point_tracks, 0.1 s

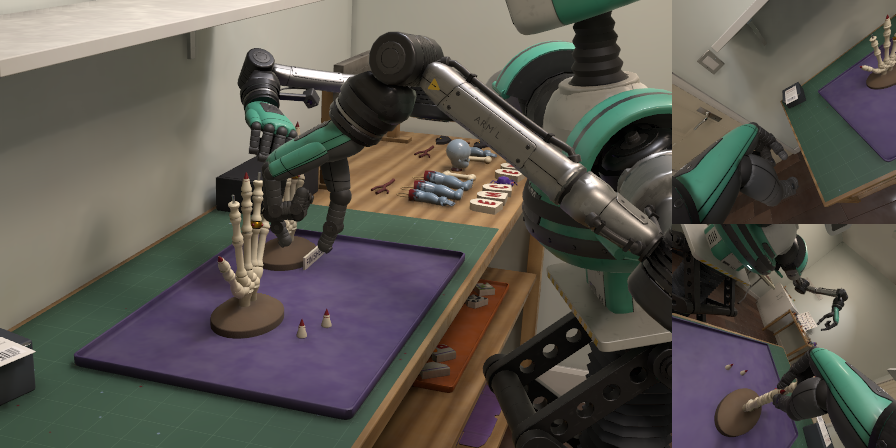R -102 -66 1612, -13 99 -9, 46 -2 -89, 0, tips 15 36 125, 16 56 126, 7 45 63, -10 42 56, -22 42 51. L -33 14 1055, -2 95 31, 96 11 -27, 16, tips 15 -25 125, 15 -68 125, 7 -44 74, -10 -41 66, -22 -39 60. Base. Camera 644, 3 -95 -31
0: (281.8, 108.2, 1.623)
1: (268.9, 181.8, 1.621)
2: (273.9, 181.1, 1.603)
3: (0.015, 0.036, 0.125)
4: (0.016, 0.056, 0.126)
5: (0.007, 0.045, 0.063)
6: (-0.010, 0.042, 0.056)
7: (-0.022, 0.042, 0.051)
10: (305.2, 123.6, 1.017)
11: (320.0, 238.0, 1.050)
12: (287.2, 233.9, 1.060)
13: (0.015, -0.025, 0.125)
14: (0.015, -0.068, 0.125)
15: (0.007, -0.044, 0.074)
16: (-0.010, -0.041, 0.066)
17: (-0.022, -0.039, 0.060)
base: (0.000, 0.000, 0.000)

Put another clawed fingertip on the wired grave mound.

0: (282.1, 110.0, 1.622)
1: (269.0, 183.6, 1.620)
2: (274.1, 182.9, 1.602)
3: (0.016, 0.046, 0.122)
4: (0.017, 0.046, 0.123)
7: (-0.021, 0.041, 0.052)
10: (305.3, 123.6, 1.017)
11: (319.8, 238.0, 1.050)
12: (287.5, 234.0, 1.060)
14: (0.015, -0.067, 0.125)
15: (0.007, -0.043, 0.074)
17: (-0.021, -0.039, 0.059)
